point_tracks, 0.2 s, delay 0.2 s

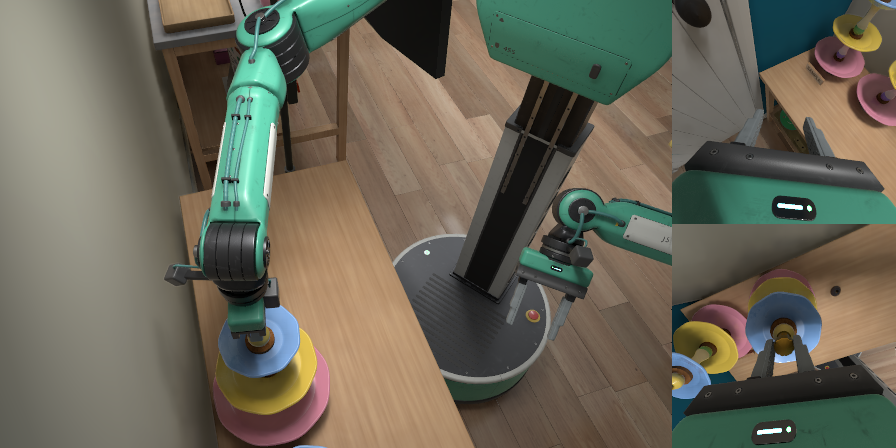R -127 158 801, 0 59 80, -11 -80 59, 27. L 336 172 869, -30 94 15, -91 -33 26, 59. Base. Camera 1051, 1 -61 -79
0: (243.7, 285.7, 0.705)
1: (254.9, 337.3, 0.787)
2: (254.3, 309.8, 0.815)
10: (556.7, 258.2, 0.851)
11: (507.9, 314.6, 0.879)
12: (554.5, 332.4, 0.859)
base: (0.000, 0.000, 0.000)

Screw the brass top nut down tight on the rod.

0: (243.7, 285.9, 0.705)
1: (254.6, 329.2, 0.795)
2: (254.6, 317.5, 0.807)
10: (556.3, 258.4, 0.851)
11: (507.6, 314.8, 0.879)
12: (554.2, 332.5, 0.859)
